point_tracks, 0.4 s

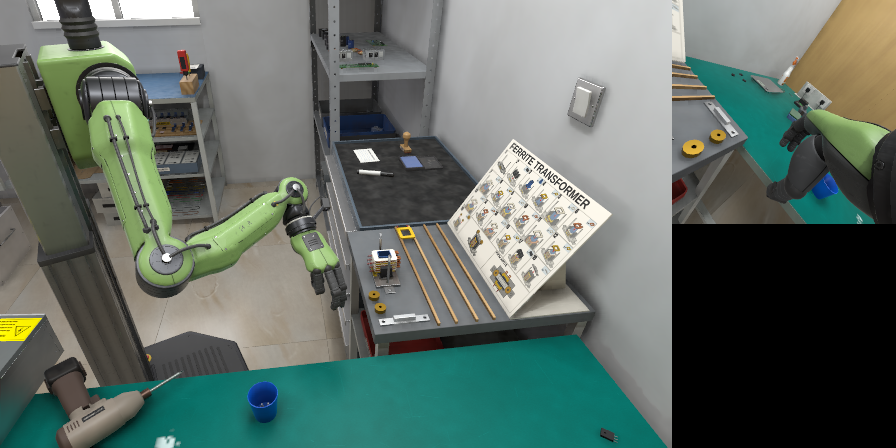R -14 147 870, 11 93 35, 47 26 -84, 58, tips 15 10 125, 23 83 126, 6 84 126, -10 40 66. Base. Camera 1519, -1 -84 -54
0: (320.7, 241.1, 0.828)
1: (319.8, 286.5, 0.903)
2: (336.9, 301.7, 0.837)
3: (0.015, 0.010, 0.125)
4: (0.023, 0.083, 0.126)
5: (0.006, 0.084, 0.126)
6: (-0.010, 0.040, 0.066)
base: (0.000, 0.000, 0.000)

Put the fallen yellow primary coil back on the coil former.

0: (321.2, 240.8, 0.829)
1: (320.2, 286.1, 0.904)
2: (337.3, 301.3, 0.838)
6: (-0.009, 0.040, 0.066)
base: (0.000, 0.000, 0.201)
